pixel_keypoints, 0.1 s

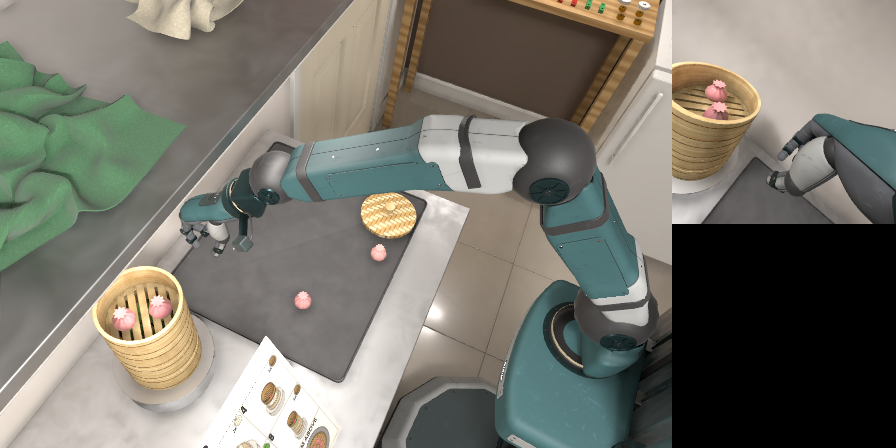R -225 39 893, -15 65 74, -92 -36 13, 11, tips 15 28 125, 15 65 126, 6 43 74. Base. Camera 1016, 7 -58 -81

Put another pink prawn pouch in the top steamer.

R393474551401543550389535549t500501500i501500500m500500500 B500500500
